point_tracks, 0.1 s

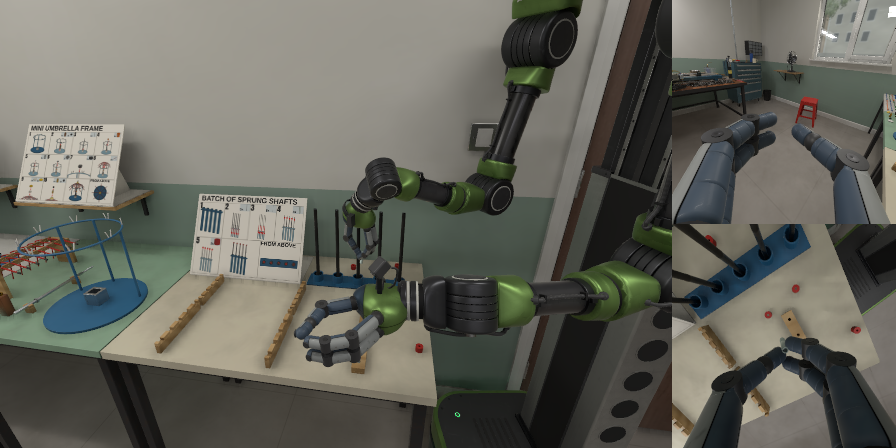R 67 77 896, 8 87 48, 82 22 -53, 0, tips 0 -6 145, 12 10 148, -12 5 145. L -34 155 446, -87 28 -40, -48 -32 82, 16, tips 0 17 146, 12 -16 147, -12 -16 146. Base. Camera 1364, -2 -92 -40
0: (357.6, 212.1, 0.838)
1: (356.5, 250.3, 0.901)
2: (362.8, 252.2, 0.891)
3: (0.000, -0.006, 0.145)
4: (0.012, 0.010, 0.148)
5: (-0.012, 0.005, 0.145)
10: (382.2, 303.9, 0.495)
11: (304.9, 329.8, 0.461)
12: (316.1, 345.8, 0.431)
13: (0.000, 0.017, 0.146)
14: (0.012, -0.016, 0.147)
15: (-0.012, -0.016, 0.146)
base: (0.000, 0.000, 0.000)

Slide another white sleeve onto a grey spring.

0: (352.6, 187.8, 0.845)
1: (355.2, 224.1, 0.920)
2: (361.4, 225.7, 0.909)
3: (0.000, -0.001, 0.143)
4: (0.012, 0.001, 0.144)
5: (-0.012, 0.004, 0.145)
10: (382.1, 304.0, 0.494)
11: (304.8, 329.9, 0.461)
12: (316.1, 346.0, 0.431)
15: (-0.012, -0.015, 0.146)
